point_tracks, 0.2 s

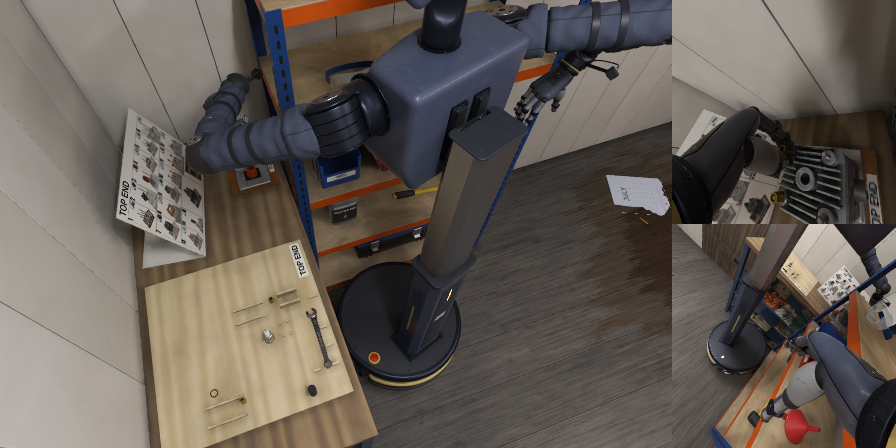R 603 -322 1259, 3 55 83, -88 41 -24, 96, tips 15 -12 123, 21 106 124, 4 106 125, -13 107 122, -28 104 102. L -357 -337 1377, -4 55 84, 80 52 -30, 6, tips 16 -35 124, 23 -53 125, 6 -60 125, -10 -40 65, -21 -39 59. Base. Camera 1135, -4 -55 -83
0: (554.5, 80.7, 1.160)
1: (553.3, 107.6, 1.273)
2: (523.3, 121.3, 1.246)
3: (0.015, -0.012, 0.123)
4: (0.021, 0.106, 0.124)
5: (0.004, 0.106, 0.125)
6: (-0.013, 0.107, 0.122)
7: (-0.028, 0.104, 0.102)
10: (217.6, 88.9, 1.277)
11: (227.8, 120.7, 1.373)
12: (221.9, 117.1, 1.381)
13: (0.016, -0.035, 0.124)
14: (0.023, -0.053, 0.125)
15: (0.006, -0.060, 0.125)
16: (-0.010, -0.040, 0.065)
17: (-0.021, -0.039, 0.059)
base: (0.000, 0.000, 0.000)

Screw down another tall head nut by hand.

0: (554.3, 80.7, 1.159)
1: (553.2, 107.6, 1.273)
2: (523.1, 121.4, 1.245)
10: (216.4, 88.9, 1.276)
11: (225.1, 120.7, 1.372)
12: (222.7, 116.8, 1.381)
13: (0.017, -0.050, 0.118)
14: (0.022, -0.047, 0.122)
15: (0.006, -0.055, 0.123)
16: (-0.010, -0.040, 0.063)
17: (-0.021, -0.039, 0.057)
